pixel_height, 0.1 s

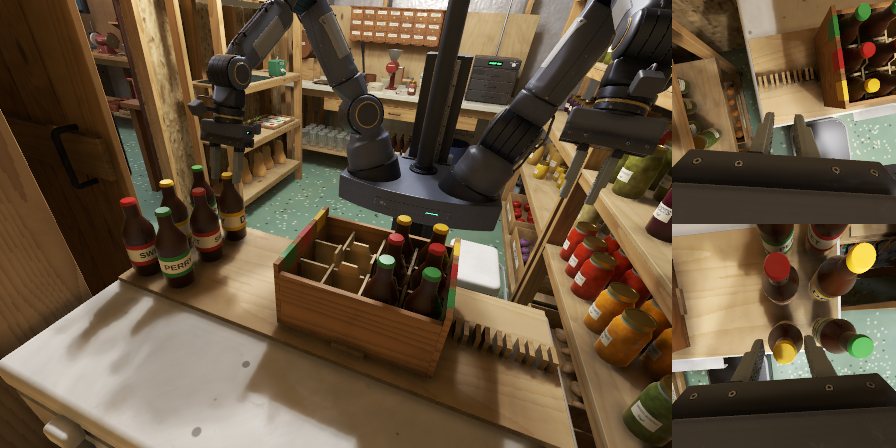R -242 315 691, -9 97 -24, -93 0 37, 48. L 391 205 446, -21 94 -27, -80 0 60, 23. Base. Camera 500, 3 53 85, 100 -5 0

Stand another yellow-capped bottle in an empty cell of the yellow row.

R226182167500500500500 L578193296 B500500500
